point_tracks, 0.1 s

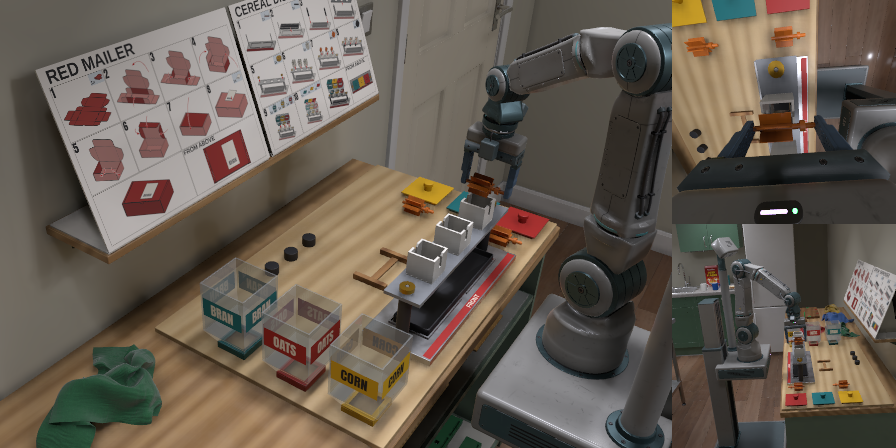R 312 -82 1518, -8 83 55, 83 36 -43, 85. Base. Camera 967, 4 -84 -54
0: (496.9, 131.3, 1.451)
1: (462.5, 175.0, 1.540)
2: (509.1, 192.0, 1.495)
base: (0.000, 0.000, 0.000)

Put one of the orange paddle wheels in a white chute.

0: (494.6, 129.6, 1.453)
1: (463.6, 175.4, 1.539)
2: (507.8, 189.8, 1.495)
